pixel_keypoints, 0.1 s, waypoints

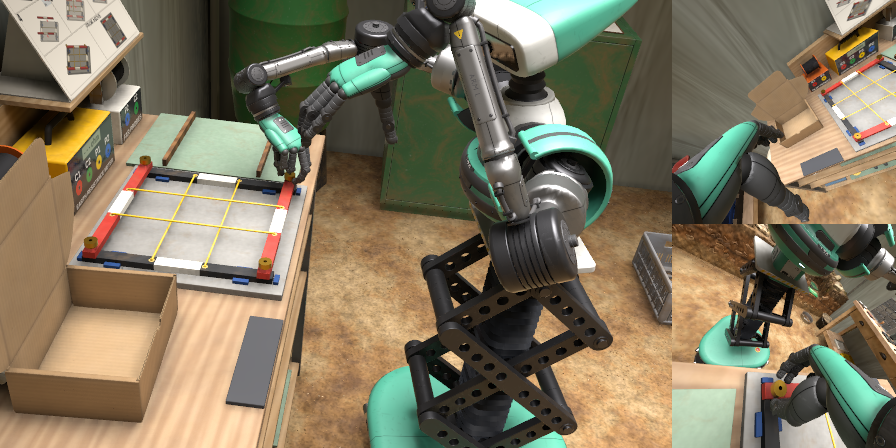R -102 -111 1565, -9 83 54, 83 37 -43, 30, tips 15 24 125, 24 69 126, 6 69 126, -10 40 66, -21 39 59. L 19 -124 978, -9 83 55, 99 4 10, 96, tips 15 12 123, 21 -106 124, 4 -106 125, -13 -107 122, -28 -104 102. Base. Camera 1701, 9 -83 -55

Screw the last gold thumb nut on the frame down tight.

R456350500446419499461428501t500506500i500494500m500494500r500501499l500500500 L522239500554368500471361500 B500500500
